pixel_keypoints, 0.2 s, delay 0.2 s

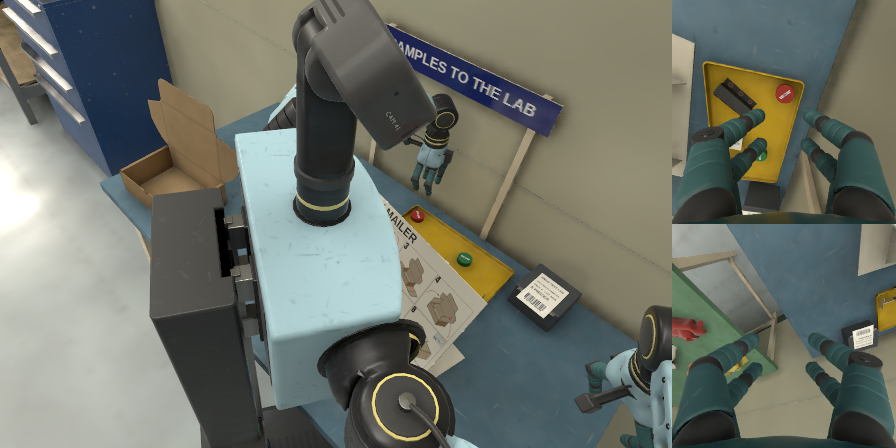R 391 252 608, 21 61 76, -26 -72 65, 50, tips 19 -33 131, 19 33 131, -19 33 131, -19 -33 131. L 249 -112 1223, -1 69 72, 56 -59 58, 39, tips 19 28 131, 19 -27 131, -19 -27 131, -19 27 131. Base. Camera 956, 6 -68 -73

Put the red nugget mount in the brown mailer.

R814729500804817498768737502t500500500i500500500m500500500r500500500 L593418544591458542577474543t500500500i500500500m500500500r500501500
